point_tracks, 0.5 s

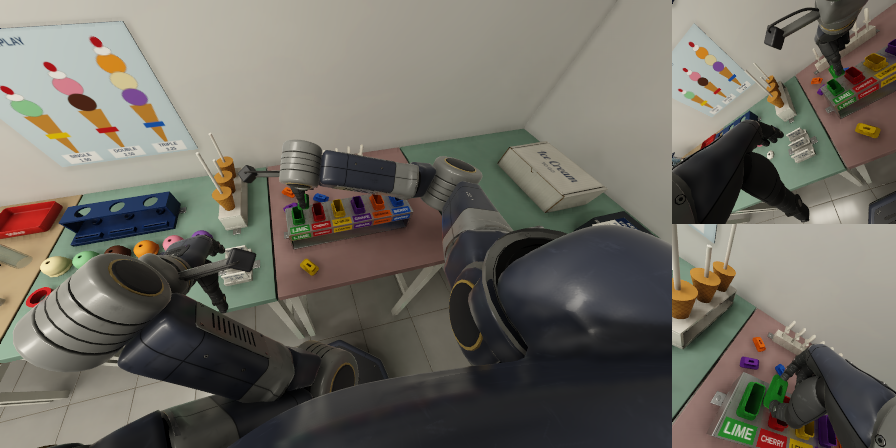R -90 -72 607, -2 57 82, -11 -82 56, 18, tips 15 22 124, 15 67 125, 7 44 63, -10 41 57, -22 41 52. L -216 97 416, 0 58 82, 36 76 -54, 96, tips 15 12 123, 21 -106 124, 4 -106 125, -13 -107 122, -28 -104 102. Base. Camera 1421, 0 -57 -82
0: (296.4, 161.0, 0.508)
1: (301.7, 201.7, 0.596)
2: (301.4, 191.0, 0.617)
3: (0.015, 0.022, 0.124)
4: (0.015, 0.067, 0.125)
5: (0.007, 0.044, 0.063)
6: (-0.010, 0.041, 0.057)
7: (-0.022, 0.041, 0.052)
10: (183.1, 242.3, 0.318)
11: (221.4, 305.0, 0.385)
12: (216.5, 249.2, 0.448)
13: (0.015, 0.012, 0.123)
14: (0.021, -0.106, 0.124)
15: (0.004, -0.106, 0.125)
16: (-0.013, -0.107, 0.122)
17: (-0.028, -0.104, 0.102)
base: (0.000, 0.000, 0.000)

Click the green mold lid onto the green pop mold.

0: (288.7, 169.4, 0.507)
1: (295.3, 206.8, 0.599)
2: (294.2, 200.2, 0.612)
3: (0.017, 0.045, 0.117)
4: (0.019, 0.045, 0.117)
5: (0.007, 0.045, 0.062)
7: (-0.022, 0.042, 0.051)
10: (183.0, 242.2, 0.318)
11: (221.3, 304.9, 0.385)
12: (216.5, 249.2, 0.448)
